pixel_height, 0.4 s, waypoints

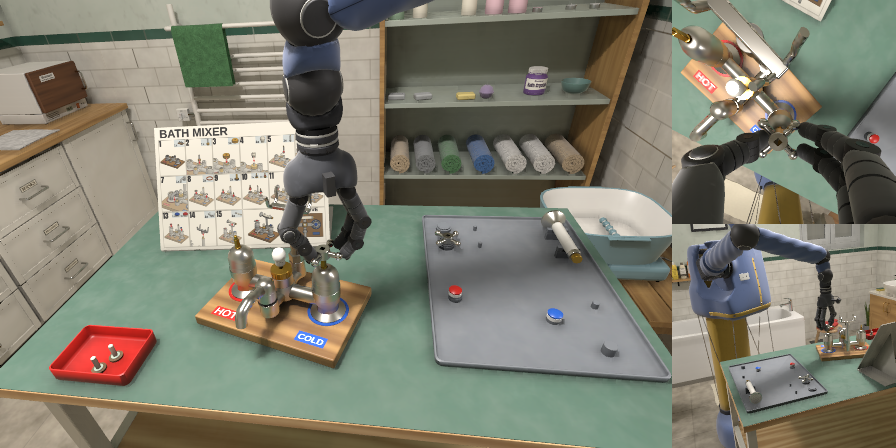R -38 383 529, 0 100 1, 94 0 34, 34, tips 0 -29 176, 15 27 178, -15 28 178. Base. Camera 552, -3 54 84, 100 6 0

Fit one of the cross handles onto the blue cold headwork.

R326248166500500500486t500510497i500492498m500493498 B500500500
